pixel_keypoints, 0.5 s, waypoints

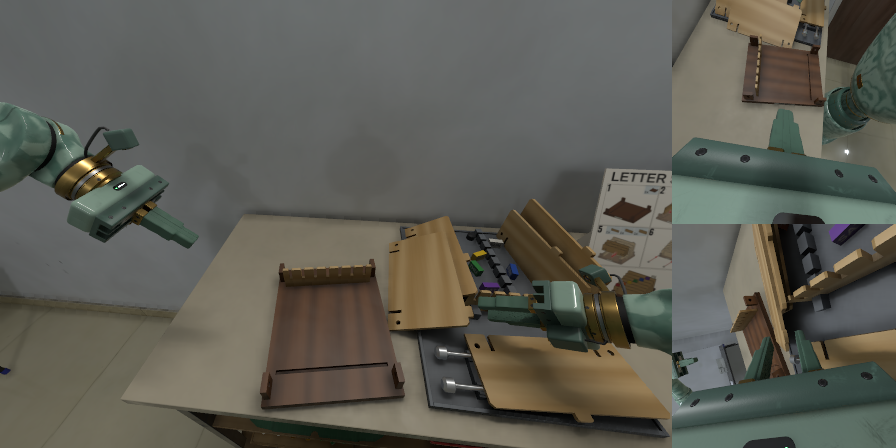R 277 153 416, -62 19 76, 66 66 37, 32. L -239 24 375, 70 59 39, -9 63 -77, 0. Base. Head 0 39. Camera 1259, 0 -78 -63

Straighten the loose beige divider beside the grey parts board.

R709629588621610573634631569 L271448500 B500500500
